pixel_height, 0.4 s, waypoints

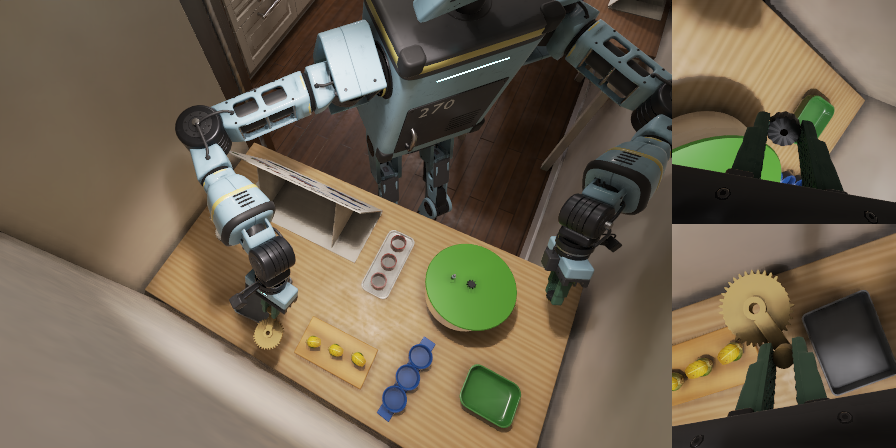R -214 872 176, -20 93 -30, -83 0 56, 16. L 435 849 198, -2 85 -53, -10 -53 -84, 27. Base. Camera 1047, -6 91 41, 100 7 0

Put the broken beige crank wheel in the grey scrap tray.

R246300170500521500484 L554293198500500500474 B500500500
